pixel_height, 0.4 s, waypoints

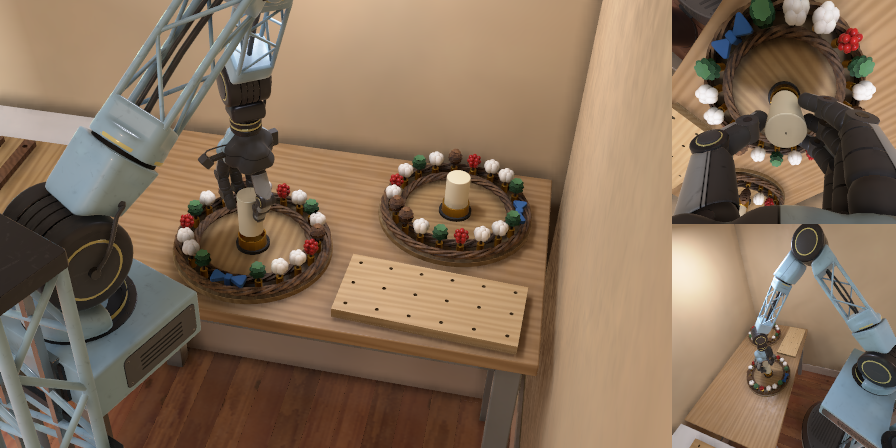R -160 1147 1454, 0 100 0, -54 0 84, 45, tips 0 -33 176, 30 26 177, 0 35 179, -30 27 177. Base. Camera 1271, 1 64 77, 100 -1 0

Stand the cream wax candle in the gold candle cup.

R250205114500500500485t500504499i500501500m500493499r500501500 B500500500
